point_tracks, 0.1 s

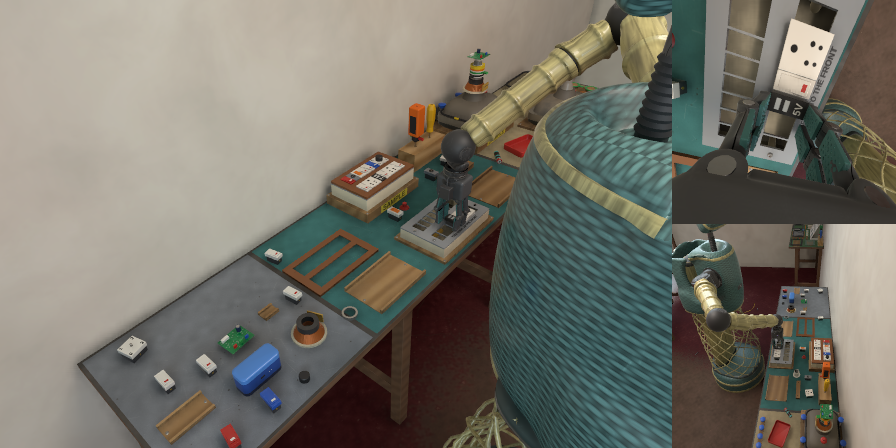R 326 -16 1404, 6 78 62, 73 39 -56, 45. Camera 933, -6 -79 -61
0: (453.4, 182.0, 1.330)
1: (440.1, 213.1, 1.422)
2: (459.7, 221.7, 1.386)

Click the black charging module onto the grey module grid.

0: (452.9, 187.2, 1.339)
1: (441.1, 218.4, 1.429)
2: (457.5, 225.8, 1.398)
